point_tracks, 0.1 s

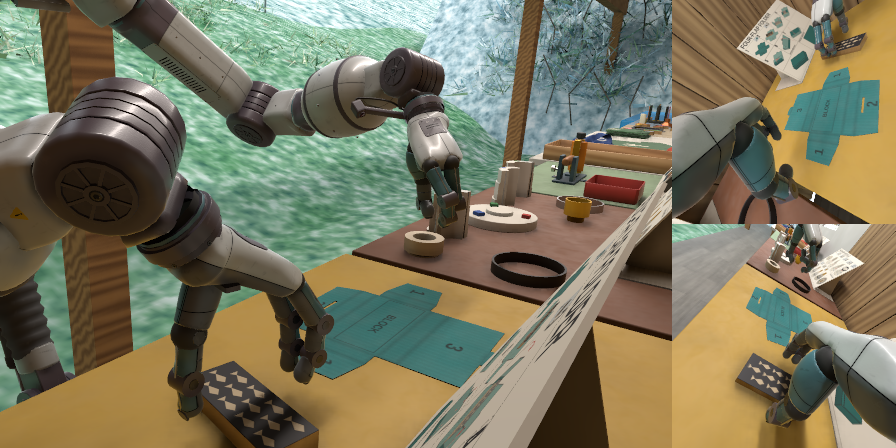R -85 145 515, -5 96 27, 75 -14 64, 93, tips 22 2 153, 30 115 154, 6 114 154. L 158 -3 841, 14 96 24, -18 -21 96, 30, tips 23 -23 134, 24 -93 136, 9 -54 93. Base. Camera 335, 5 -96 -28
0: (246.0, 256.4, 0.482)
1: (190.7, 396.3, 0.479)
2: (293.2, 357.6, 0.551)
3: (0.022, 0.002, 0.153)
4: (0.030, 0.115, 0.154)
5: (0.006, 0.114, 0.154)
10: (429.1, 143.7, 0.813)
11: (431.2, 217.6, 0.865)
12: (442.9, 224.2, 0.817)
13: (0.023, -0.023, 0.134)
14: (0.024, -0.093, 0.136)
15: (0.009, -0.054, 0.093)
base: (0.000, 0.000, 0.000)

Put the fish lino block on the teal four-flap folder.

0: (246.1, 258.7, 0.483)
1: (191.0, 398.3, 0.480)
2: (293.1, 359.6, 0.552)
3: (0.022, 0.001, 0.153)
4: (0.030, 0.115, 0.155)
10: (429.0, 143.7, 0.813)
11: (431.2, 217.5, 0.865)
12: (442.8, 224.1, 0.817)
15: (0.009, -0.054, 0.092)
